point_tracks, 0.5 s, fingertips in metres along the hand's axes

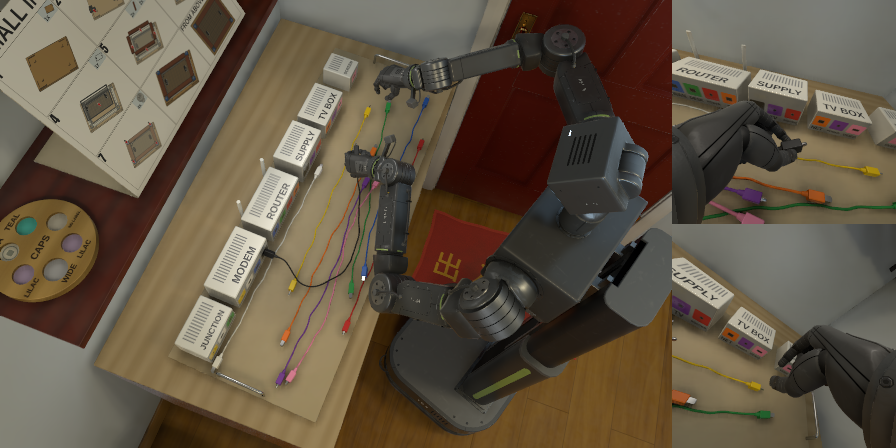R 128 -355 1502, -17 32 93, -81 -58 5, 8, tips 13 25 104, 13 54 105, 6 37 63, -8 34 55, -18 33 50. L 57 -197 1511, 3 -42 91, 99 -11 -8, 3, tips 13 -29 104, 13 -50 105, 6 -38 53, -8 -35 48, -18 -35 43. Base. Camera 1397, 3 -41 -91
0: (393.9, 67.5, 1.391)
1: (386.1, 96.1, 1.502)
2: (377.8, 90.3, 1.503)
3 thumb: (0.013, 0.025, 0.104)
4 index: (0.013, 0.054, 0.105)
5 middle: (0.006, 0.037, 0.063)
6 ring: (-0.008, 0.034, 0.055)
7 little: (-0.018, 0.033, 0.050)
10: (356.0, 165.3, 1.402)
11: (359.8, 150.9, 1.510)
12: (351.5, 151.8, 1.512)
13 thumb: (0.013, -0.029, 0.104)
14 index: (0.013, -0.050, 0.105)
15 middle: (0.006, -0.038, 0.053)
16 ring: (-0.008, -0.035, 0.048)
17 little: (-0.018, -0.035, 0.043)
base: (0.000, 0.000, 0.000)

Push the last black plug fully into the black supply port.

0: (393.8, 67.5, 1.391)
1: (386.0, 96.1, 1.502)
2: (377.8, 90.3, 1.503)
7 little: (-0.017, 0.033, 0.050)
10: (357.1, 163.4, 1.390)
11: (359.7, 147.7, 1.497)
12: (352.5, 149.0, 1.499)
13 thumb: (0.015, -0.040, 0.101)
14 index: (0.015, -0.041, 0.101)
16 ring: (-0.008, -0.035, 0.047)
